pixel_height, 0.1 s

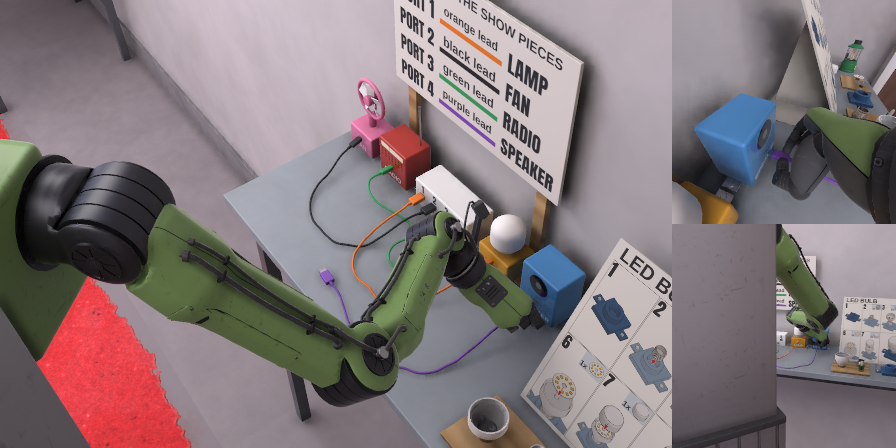R 210 1101 784, 35 89 28, 58 3 -81, 2, tips 19 34 106, 18 57 108, 6 46 62, -10 43 55. Base. Camera 1127, -6 74 67, 100 8 0

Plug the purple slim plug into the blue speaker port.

R523312027500499500498t500510495i502490494m500499500r500500500
